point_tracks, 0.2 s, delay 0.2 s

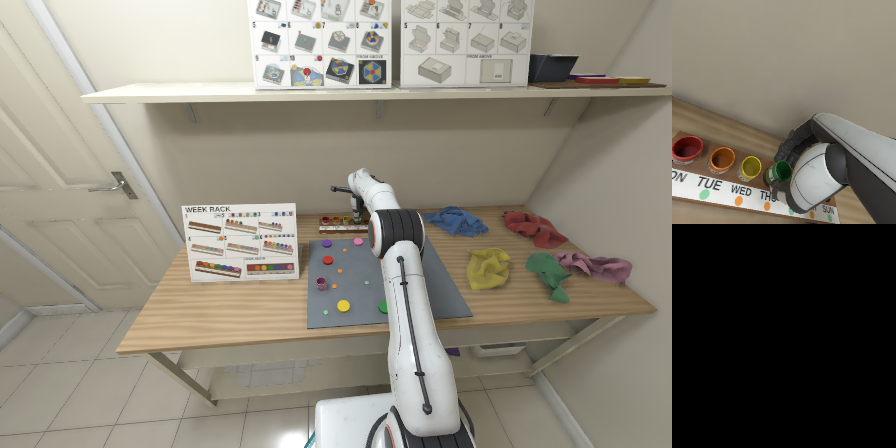R 107 -44 1106, 0 77 63, 24 -61 75, 28, tips 21 42 176, 34 91 178, 9 92 178, -15 60 82, -31 58 75. Base. Camera 736, 0 -78 -63
0: (358.1, 193.2, 1.030)
1: (355.8, 216.9, 1.088)
2: (357.4, 211.2, 1.124)
3: (0.021, 0.042, 0.176)
4: (0.034, 0.091, 0.178)
5: (0.009, 0.092, 0.178)
6: (-0.015, 0.060, 0.082)
7: (-0.031, 0.058, 0.075)
base: (0.000, 0.000, 0.000)

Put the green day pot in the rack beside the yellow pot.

0: (357.9, 193.9, 1.034)
1: (355.9, 216.7, 1.097)
2: (357.0, 212.8, 1.122)
3: (0.022, 0.054, 0.173)
4: (0.033, 0.084, 0.176)
5: (0.009, 0.084, 0.175)
6: (-0.014, 0.061, 0.081)
7: (-0.031, 0.059, 0.073)
